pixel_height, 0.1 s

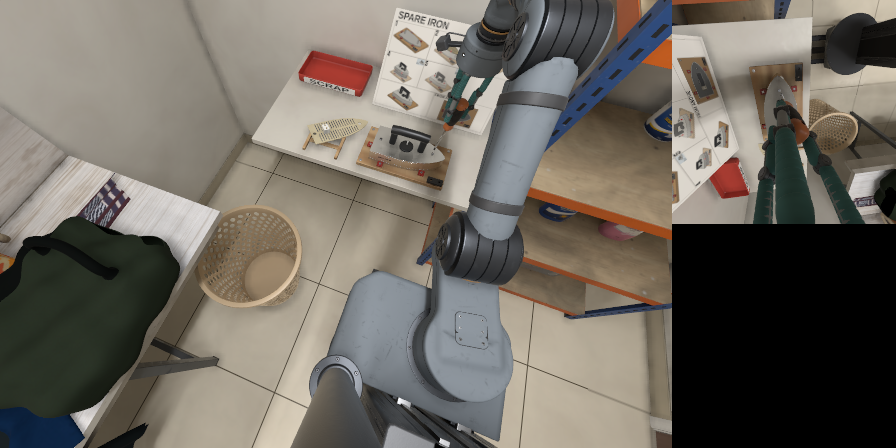R 316 563 575, 0 100 -1, 30 0 -96, 38. Base. Camera 810, 0 92 40, 100 0 0

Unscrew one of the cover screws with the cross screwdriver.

R454110248500560500486 B500500500
